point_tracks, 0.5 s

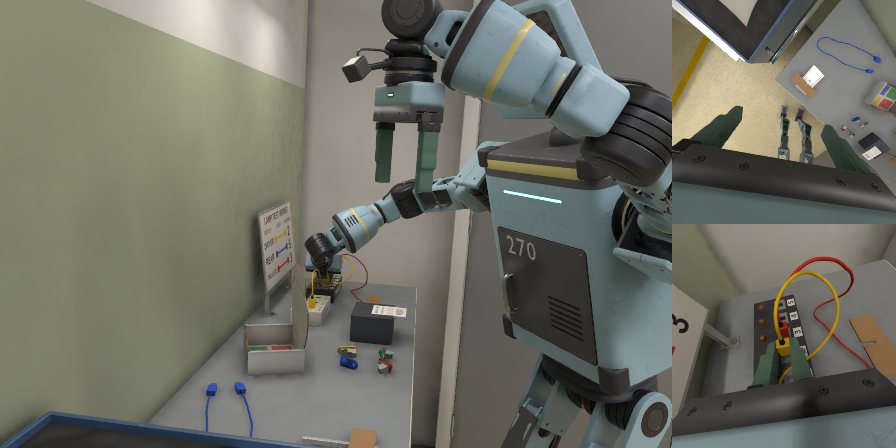R -29 167 1837, 9 46 89, 99 7 -14, 17. L 88 -61 747, -5 99 16, -34 -17 93, 110. Base. Camera 542, 5 -99 -16
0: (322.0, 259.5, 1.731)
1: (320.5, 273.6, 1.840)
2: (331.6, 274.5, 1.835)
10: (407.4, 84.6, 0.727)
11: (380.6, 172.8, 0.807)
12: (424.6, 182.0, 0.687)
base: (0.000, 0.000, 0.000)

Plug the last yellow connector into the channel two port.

0: (321.8, 262.8, 1.733)
1: (322.9, 277.1, 1.840)
2: (328.9, 277.6, 1.838)
10: (406.9, 84.8, 0.728)
11: (380.2, 172.9, 0.808)
12: (424.1, 182.1, 0.687)
